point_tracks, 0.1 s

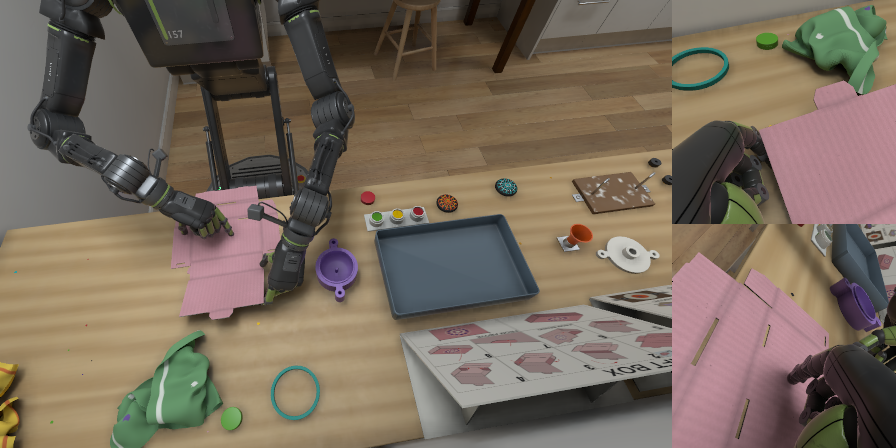R -316 20 845, 1 66 75, 100 2 -2, 70, tips 16 -12 122, 15 102 125, 6 44 74, -10 40 66, -21 39 60. L -166 130 776, -55 35 75, -7 -92 38, 43, tips 15 -7 119, 15 -87 120, 6 -44 74, -10 -40 66, -21 -39 59. Base. Camera 749, 0 -51 -86
0: (191.8, 195.9, 0.755)
1: (189.3, 230.7, 0.846)
2: (225.3, 231.3, 0.844)
3: (0.016, -0.012, 0.122)
4: (0.015, 0.102, 0.125)
5: (0.006, 0.044, 0.074)
6: (-0.010, 0.040, 0.066)
7: (-0.021, 0.039, 0.060)
10: (285.5, 266.7, 0.685)
11: (262.1, 266.7, 0.788)
12: (261.8, 294.2, 0.764)
13: (0.015, -0.007, 0.119)
14: (0.015, -0.087, 0.120)
15: (0.006, -0.044, 0.074)
16: (-0.010, -0.040, 0.066)
17: (-0.021, -0.039, 0.059)
base: (0.000, 0.000, 0.000)

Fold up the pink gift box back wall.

0: (192.8, 198.5, 0.764)
1: (192.7, 232.3, 0.855)
2: (222.6, 233.1, 0.853)
3: (0.019, -0.008, 0.123)
4: (0.017, 0.092, 0.127)
5: (0.006, 0.043, 0.075)
6: (-0.010, 0.040, 0.067)
7: (-0.021, 0.039, 0.061)
10: (291.7, 256.1, 0.708)
11: (262.5, 257.2, 0.802)
12: (261.6, 283.5, 0.777)
14: (0.015, -0.086, 0.120)
